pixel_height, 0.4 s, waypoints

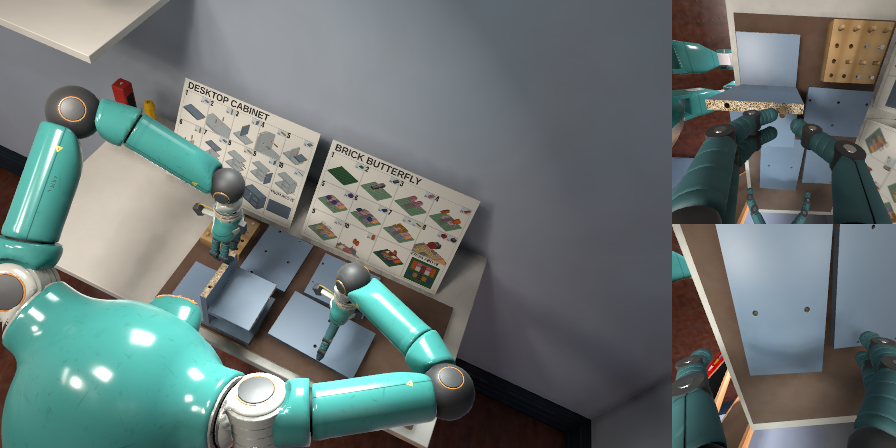R 165 1186 552, 0 100 1, 47 0 88, 126, tips 0 -87 138, 12 86 139, -12 86 139. L -106 1070 675, 0 100 -1, 41 1 91, 14, tips 0 16 145, 12 -15 147, -12 -15 147. Base. Camera 1284, 11 80 58, 99 -13 0

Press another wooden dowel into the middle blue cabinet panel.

R336326098500500500499t500500500i500500500m500500500 L225252215498500502499t500500500i500500500m500500500 B500500500
